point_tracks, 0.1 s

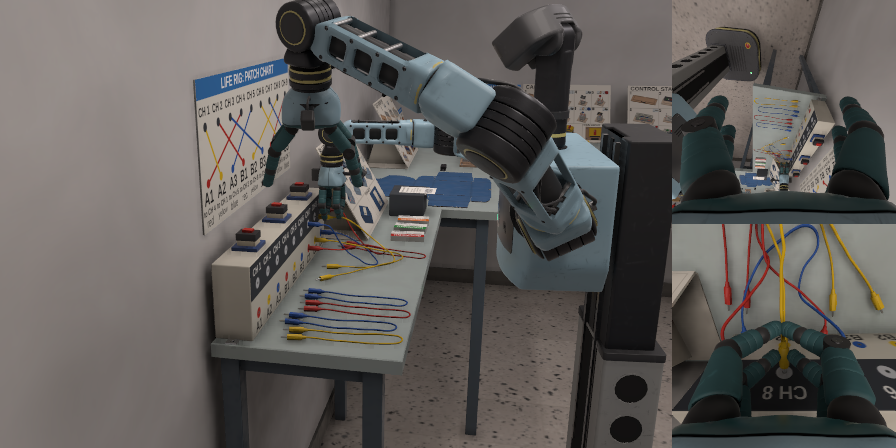R -9 -24 1865, 1 96 29, -21 29 -93, 0, tips 19 -8 129, 19 3 128, -19 11 130, -19 -11 130. L -34 -75 1052, 1 88 48, -100 -1 4, 112, tips 19 66 131, 19 -66 131, -19 -66 131, -19 66 131. Base. Camera 638, -1 -96 -29
0: (330.9, 169.3, 1.829)
1: (332.3, 212.7, 1.874)
2: (330.7, 214.8, 1.855)
3: (0.019, -0.008, 0.129)
4: (0.019, 0.003, 0.128)
5: (-0.019, 0.011, 0.130)
6: (-0.019, -0.011, 0.130)
10: (310.0, 94.6, 0.994)
11: (268.3, 172.2, 1.054)
12: (356.7, 172.4, 1.050)
13: (0.019, 0.066, 0.131)
14: (0.019, -0.066, 0.131)
15: (-0.019, -0.066, 0.131)
16: (-0.019, 0.066, 0.131)
base: (0.000, 0.000, 0.000)

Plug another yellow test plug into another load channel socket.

0: (328.0, 169.0, 1.831)
1: (329.4, 212.3, 1.876)
2: (327.7, 214.5, 1.857)
3: (0.019, 0.006, 0.121)
4: (0.019, -0.018, 0.114)
5: (-0.019, -0.017, 0.113)
6: (-0.019, 0.017, 0.113)
10: (310.6, 94.4, 0.994)
11: (268.9, 172.0, 1.054)
12: (357.2, 172.3, 1.049)
